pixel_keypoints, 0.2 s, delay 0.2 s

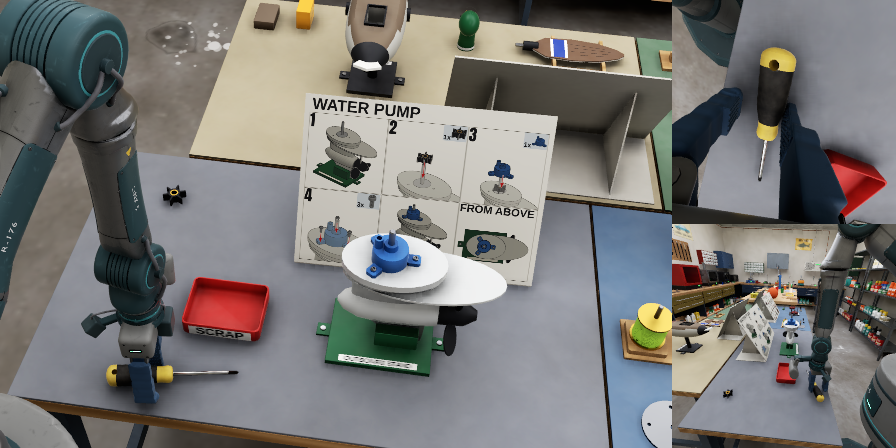R -291 224 1389, -3 68 73, 1 -73 68, 50. Base. Camera 1192, 3 -68 -73

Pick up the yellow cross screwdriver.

R294639499302735499306679499 B500500500
